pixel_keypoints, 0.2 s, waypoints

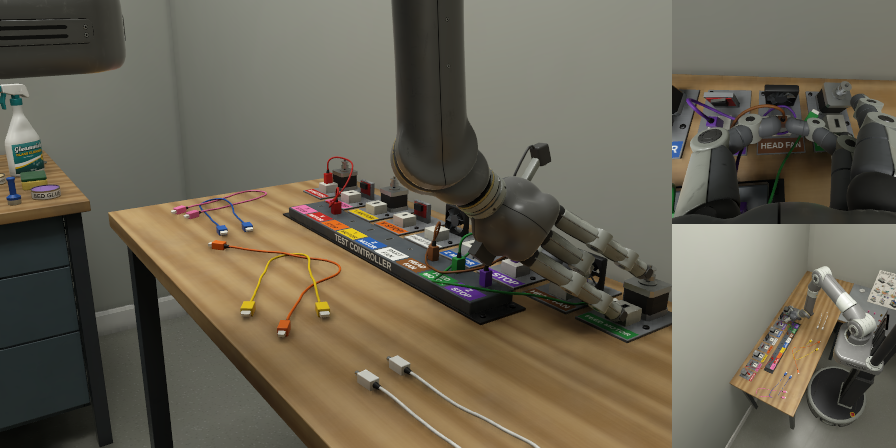R 307 57 873, 71 50 49, 45 22 -87, 5, tips 0 -16 159, 30 95 176, 0 12 161, -30 95 176. Base. Camera 378, -1 -95 -31

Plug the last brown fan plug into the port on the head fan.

R675495500721559498732565502t500507494i500519489m500489490r500516490 B500500500
